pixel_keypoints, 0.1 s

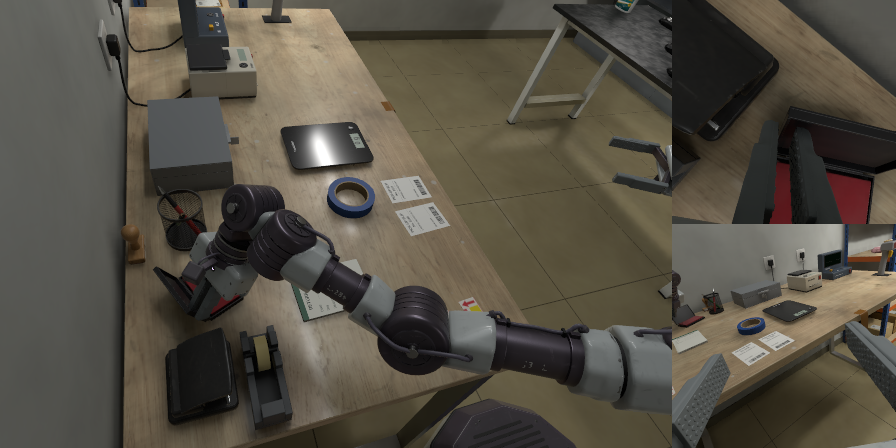R 599 -136 863, -95 -25 18, 31 -76 57, 104. L -237 154 694, -50 79 36, -68 -61 40, 12. Camera 701, 13 -64 -76

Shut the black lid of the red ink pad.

R842422500782433500778374500 L388554499356624500366644500
